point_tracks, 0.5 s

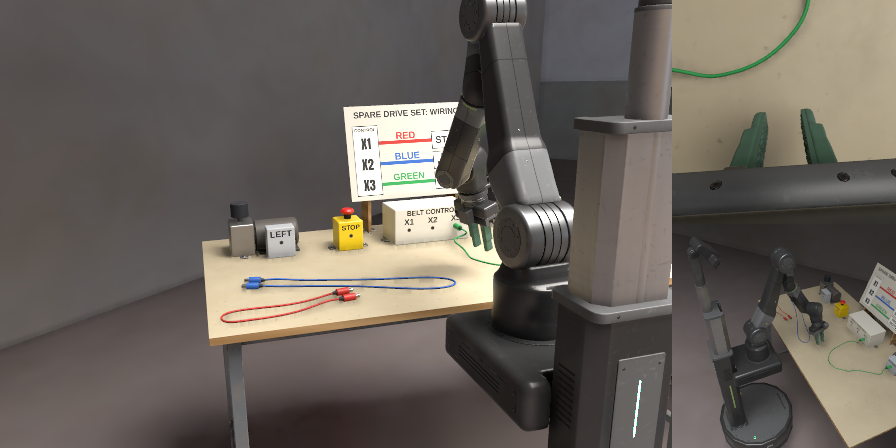R 370 49 1455, 26 88 40, 49 24 -84, 30. Base. Camera 509, -3 -97 -26
0: (473.6, 200.1, 1.407)
1: (474.4, 239.9, 1.476)
2: (488.5, 245.2, 1.434)
base: (0.000, 0.000, 0.000)

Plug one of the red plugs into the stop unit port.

0: (427.8, 204.2, 1.370)
1: (431.0, 245.7, 1.436)
2: (443.3, 251.3, 1.393)
